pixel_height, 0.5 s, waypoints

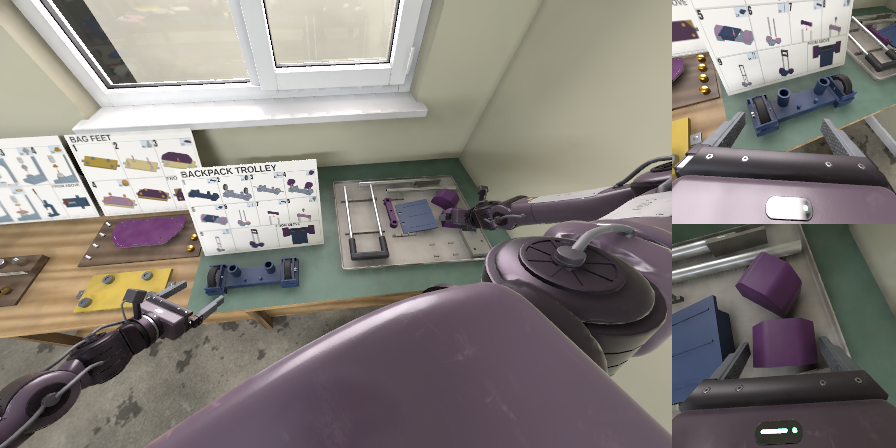R 454 676 510, 6 82 57, 99 0 -10, 100. L -357 584 196, 27 60 75, 94 0 -34, 110. Base. Head -30 54. Camera 711, 0 81 58, 100 0 0

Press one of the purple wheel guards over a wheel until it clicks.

R454218027501500500500 L199293127500500500500 B500500500 E501500
